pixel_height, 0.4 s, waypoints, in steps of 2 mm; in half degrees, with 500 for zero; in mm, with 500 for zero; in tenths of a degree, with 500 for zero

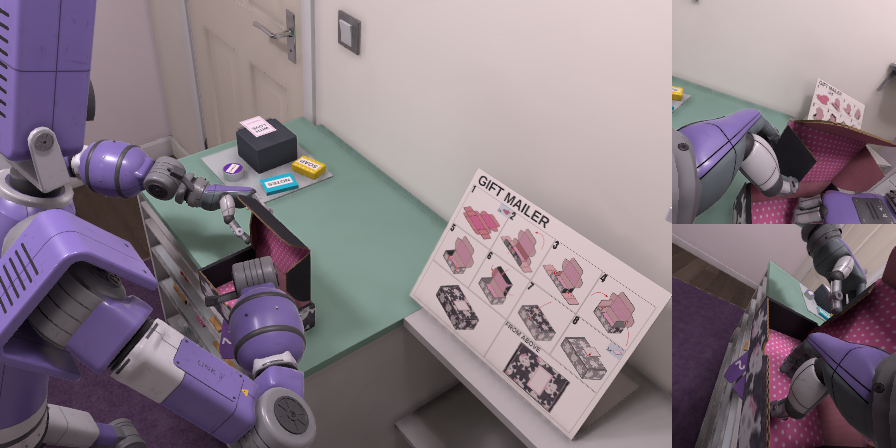R -152 1000 930, 7 100 1, -19 0 98, 45, tips 15 17 125, 21 78 125, 4 77 126, -13 78 122. L -150 888 1052, 55 47 -69, -79 4 -61, 30, tips 14 -17 124, 21 -61 126, 4 -63 125, -12 -60 122. Base. Camera 1817, 0 64 77, 100 -1 0

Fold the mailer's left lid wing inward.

R257318402499500500502t498498500i501499501m500500500r500500500 L261231464500500500498t501499500i501498500m500506500r500502499 B500500500
